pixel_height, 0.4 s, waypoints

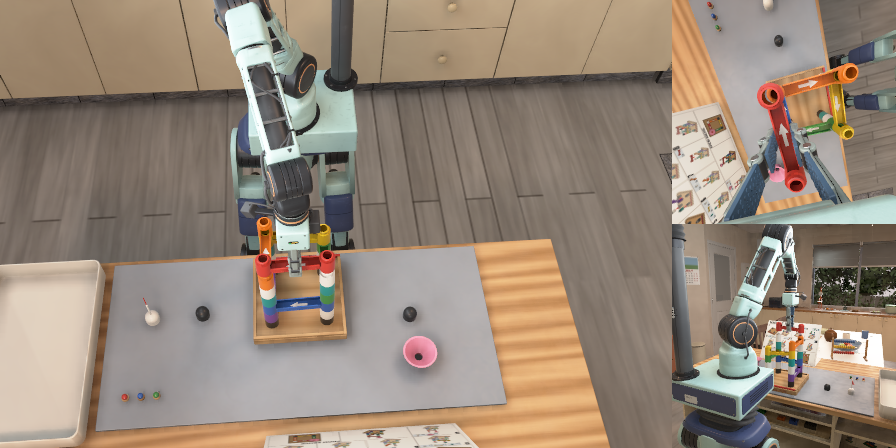R -66 1230 718, 0 100 0, -7 0 100, 23. Base. Camera 1541, 1 83 55, 100 -1 0

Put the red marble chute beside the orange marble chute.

R294266290501500499478 B500500500
